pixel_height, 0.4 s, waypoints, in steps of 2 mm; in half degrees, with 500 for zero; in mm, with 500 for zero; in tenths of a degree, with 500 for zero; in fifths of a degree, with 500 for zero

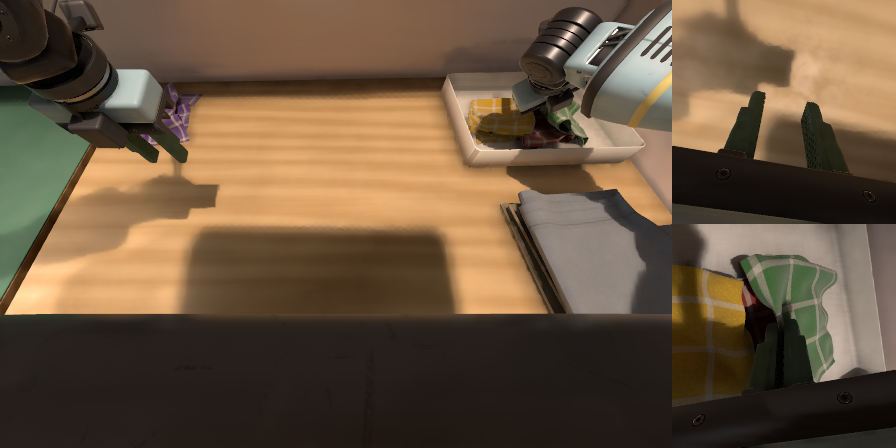R 447 358 474, 59 73 35, 77 -63 1, 3. L -250 280 267, 0 98 19, 100 0 -1, 33. Base. Head 0 62. Camera 1219, 0 88 47, 100 0 0

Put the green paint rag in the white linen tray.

R545106429500500500510 L164152470 B500500500
